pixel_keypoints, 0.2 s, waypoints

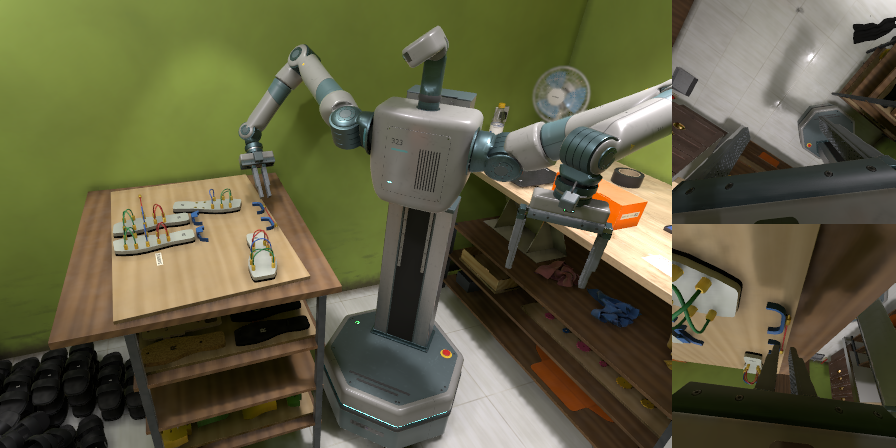R -268 -111 1650, 26 95 -20, 91 -17 37, 18. L 428 95 891, -4 86 51, -91 -25 34, 128. Base. Camera 833, 4 -86 -51

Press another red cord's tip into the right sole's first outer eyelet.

R424424495427469497435468494 L725492500 B500500500
